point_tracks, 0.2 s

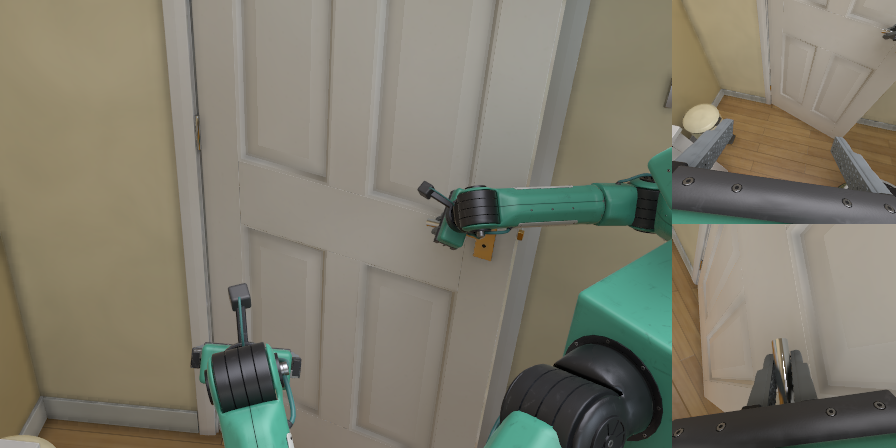R 217 5 1663, -21 15 97, 35 -91 22, 16. L -124 184 1102, -10 5 99, 99 10 9, 110. Camera 1932, 4 -83 -56
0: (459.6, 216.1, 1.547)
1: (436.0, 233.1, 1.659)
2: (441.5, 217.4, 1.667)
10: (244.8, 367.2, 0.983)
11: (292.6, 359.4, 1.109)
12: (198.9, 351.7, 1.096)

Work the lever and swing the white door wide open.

0: (457.5, 219.2, 1.536)
1: (435.4, 232.3, 1.650)
2: (438.6, 223.6, 1.655)
10: (245.4, 367.0, 0.983)
11: (293.1, 359.3, 1.108)
12: (199.4, 351.4, 1.096)
